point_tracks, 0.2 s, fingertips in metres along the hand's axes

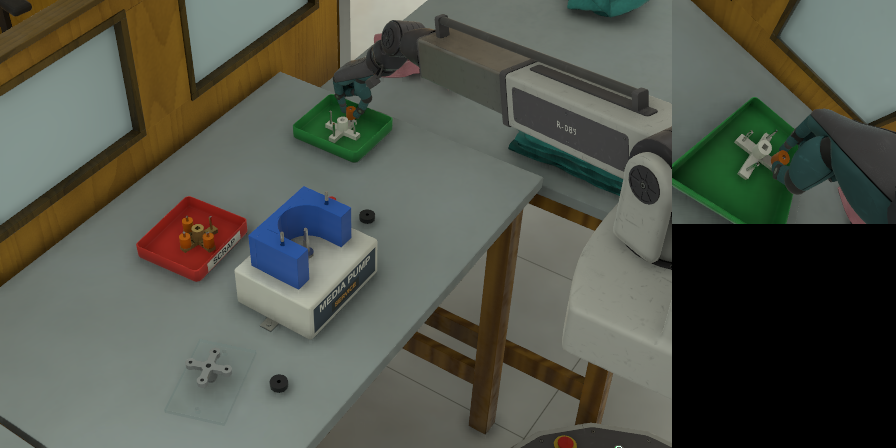R 32 -232 2173, 2 74 68, -83 -37 43, 0, tips 15 36 121, 15 66 122, 7 33 70, -8 29 64, -17 31 57. Base. Camera 1337, -2 -74 -67
0: (350.3, 59.8, 2.092)
1: (355.0, 110.9, 2.169)
2: (346.8, 107.7, 2.178)
3 thumb: (0.015, 0.036, 0.121)
4 index: (0.015, 0.066, 0.122)
5 middle: (0.007, 0.033, 0.070)
6 ring: (-0.008, 0.029, 0.064)
7 little: (-0.017, 0.031, 0.057)
base: (0.000, 0.000, 0.000)

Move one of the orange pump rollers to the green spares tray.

0: (350.0, 64.1, 2.099)
1: (354.7, 114.8, 2.176)
2: (346.6, 111.6, 2.185)
3 thumb: (0.015, 0.039, 0.120)
4 index: (0.015, 0.063, 0.122)
6 ring: (-0.008, 0.029, 0.062)
7 little: (-0.017, 0.031, 0.058)
